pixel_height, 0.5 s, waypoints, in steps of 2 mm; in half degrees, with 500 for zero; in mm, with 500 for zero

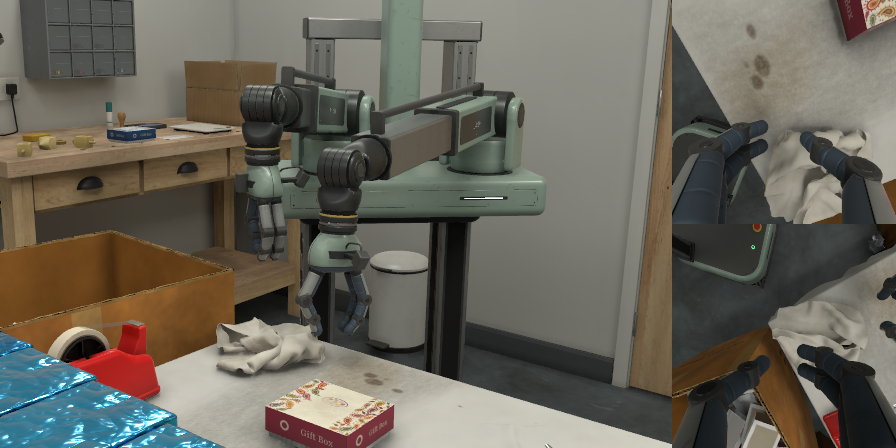R -119 358 1318, 0 100 0, 47 0 -88, 29, tips 0 -24 146, 12 22 147, -12 22 147. L 1 442 1179, -4 99 -10, -88 -8 -46, 34, tips 0 26 146, 12 -25 147, -12 -25 147. Camera 1259, 0 23 97, 100 -2 0

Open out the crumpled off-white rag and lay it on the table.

R255246451501499500501t500500500i500500500m500500500 L322320412492535499479t500486496i500511497m500511497
